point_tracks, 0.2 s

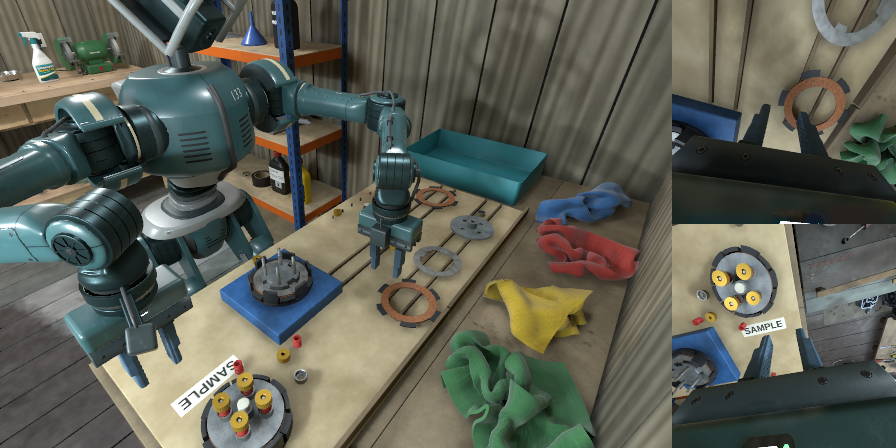R -226 177 462, 0 83 56, -65 42 -63, 34. L 101 85 733, 1 83 55, 82 31 -49, 38. Base. Camera 567, -1 -83 -56
0: (125.9, 294.7, 0.395)
1: (175.6, 349.5, 0.479)
2: (134.9, 377.8, 0.445)
10: (389.4, 214.7, 0.667)
11: (398.3, 270.8, 0.719)
12: (372.6, 260.2, 0.748)
base: (0.000, 0.000, 0.000)

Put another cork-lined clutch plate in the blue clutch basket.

0: (125.8, 294.9, 0.395)
1: (175.6, 349.7, 0.479)
2: (134.9, 377.9, 0.445)
10: (394.2, 223.1, 0.677)
11: (402.1, 278.4, 0.727)
12: (377.6, 266.6, 0.758)
